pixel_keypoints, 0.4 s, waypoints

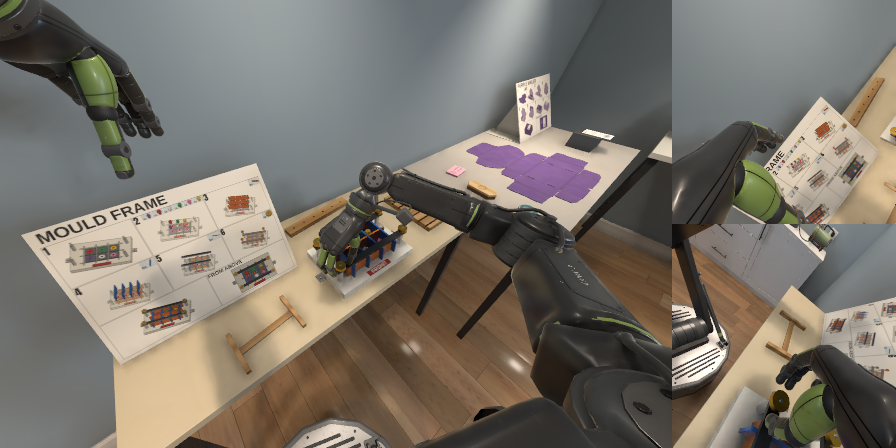R 12 100 572, 0 75 67, -80 40 -44, 38, tips 15 21 124, 23 73 126, 7 74 126, -10 40 66, -21 39 60. L -244 -98 292, 0 74 68, 29 65 -70, 96, tips 15 12 123, 21 -106 124, 4 -106 125, -13 -107 122, -28 -104 102. Base. Camera 550, 0 -74 -68

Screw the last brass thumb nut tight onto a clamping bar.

R504506504512553501495567507t500504501i500494500m500495500r500500500l500500500 L229190503288414502316356502 B500500500
